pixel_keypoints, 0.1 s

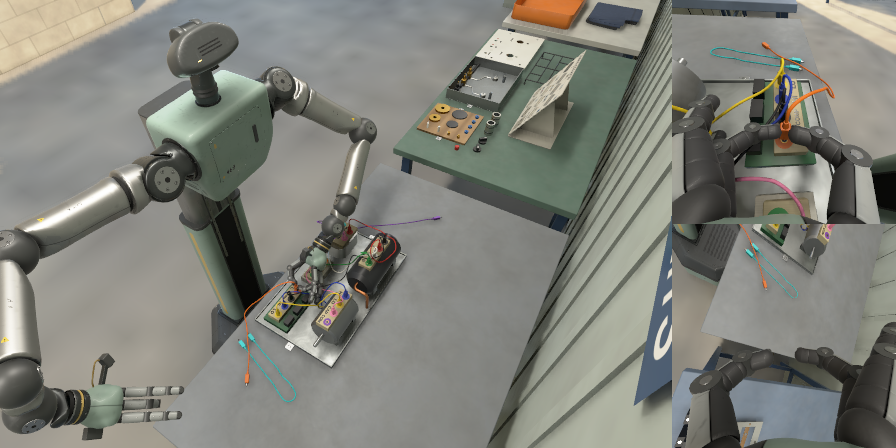R -397 383 914, 52 30 80, 85 -23 -47, 22, tips 0 -20 129, 23 103 129, 0 19 131, -23 102 129. L -130 207 1402, -51 86 -7, -78 -44 45, 6, tips 0 14 128, 23 -78 145, 0 -10 131, -23 -78 145. Base. Camera 1247, -4 -66 -75

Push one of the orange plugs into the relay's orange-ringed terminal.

R260770500307767501321766498t500500500i500500500m500500500r500500500 L478548504458593502462597505t500488493i500500500m500520486r500500500 B500500500
